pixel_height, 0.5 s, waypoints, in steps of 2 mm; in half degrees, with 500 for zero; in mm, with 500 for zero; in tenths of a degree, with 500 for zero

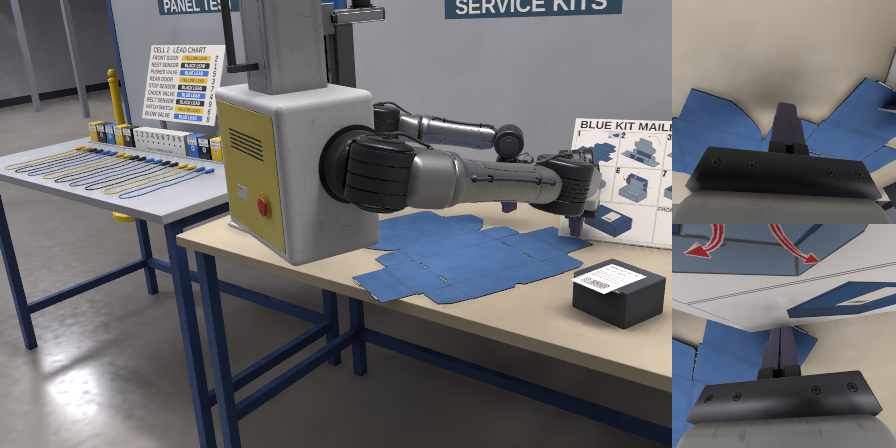R 535 581 1502, 14 96 24, 87 0 -50, 0. L 409 564 1643, 3 100 3, 60 1 -80, 0. Base. Camera 1416, -2 33 94, 100 7 0

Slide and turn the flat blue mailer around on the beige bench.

R569226418500501500505 L468199425497514504501 B500500500
